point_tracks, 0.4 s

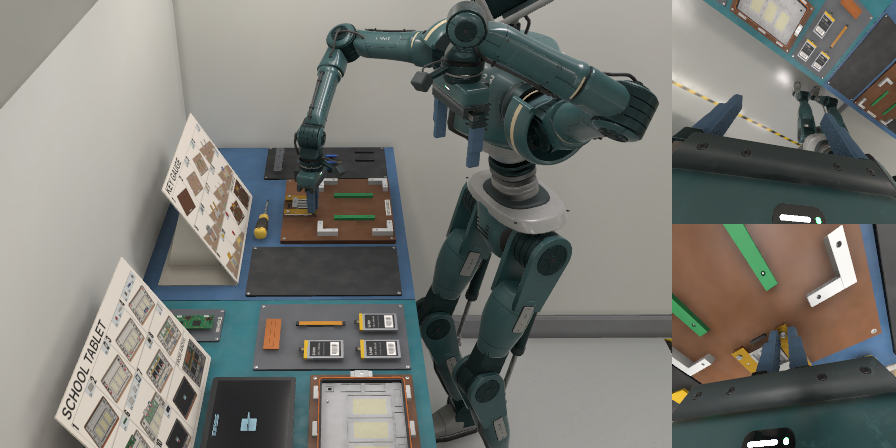R -62 -47 2098, 1 85 53, -31 51 -80, 12. L 204 -135 1322, 0 85 53, -35 -50 80, 110. Base. Camera 1109, 0 -85 -53
0: (310.9, 166.5, 2.034)
1: (314.0, 202.9, 2.111)
2: (309.9, 208.7, 2.085)
10: (460.5, 77.0, 1.258)
11: (437.6, 128.4, 1.374)
12: (473.3, 160.1, 1.270)
base: (0.000, 0.000, 0.000)

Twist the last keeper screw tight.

0: (311.1, 166.7, 2.034)
1: (308.9, 203.4, 2.109)
2: (315.2, 208.5, 2.087)
